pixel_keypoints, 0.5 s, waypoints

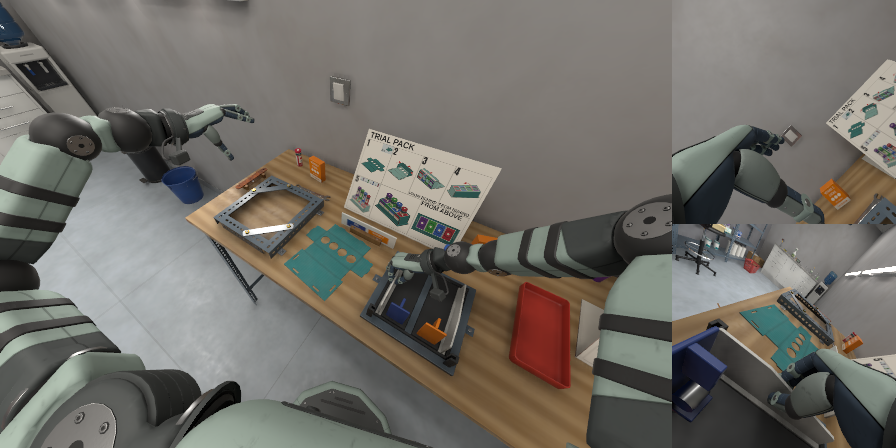R 166 158 636, -15 73 67, -78 -50 37, 0, tips 12 32 104, 20 43 105, 4 44 105, -8 36 47. L -227 -203 527, 44 20 88, -47 88 3, 81, tips 13 10 103, 18 -89 104, 3 -89 105, -11 -90 102. Base. Camera 636, 0 -66 -75

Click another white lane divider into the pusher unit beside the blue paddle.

R572545516559588514553581514t503520491i497489495m500491495r500500500 L352319499 B500500500
